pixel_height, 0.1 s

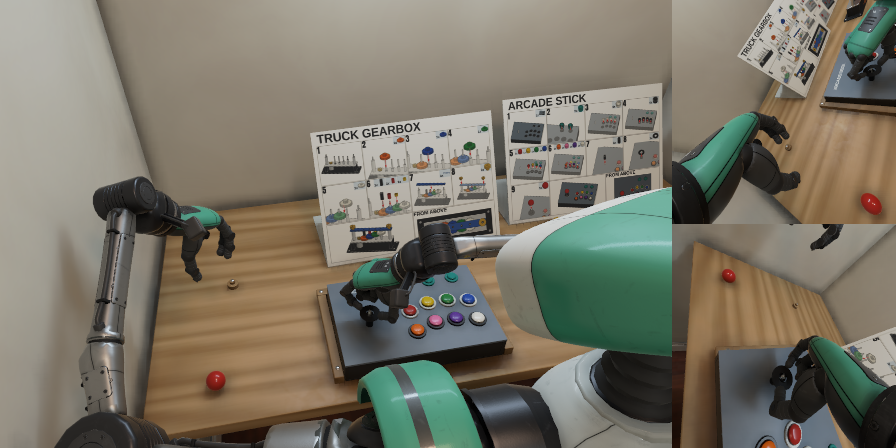R 47 711 611, 0 100 0, -87 0 49, 19, tips 17 23 107, 17 69 108, 7 45 63, -10 42 56, -22 41 51. L -231 590 628, 0 100 -1, -50 -1 -87, 53, tips 15 -13 124, 24 -80 125, 7 -81 126, -10 -41 66, -21 -39 59. Base. Camera 789, -1 63 78, 100 2 0

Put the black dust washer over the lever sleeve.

R369313075500500500485t500507498i501492497m500500500r500500500l501499501 L210261199500500500501t500500500i500500500m500500500r500500499l501500499
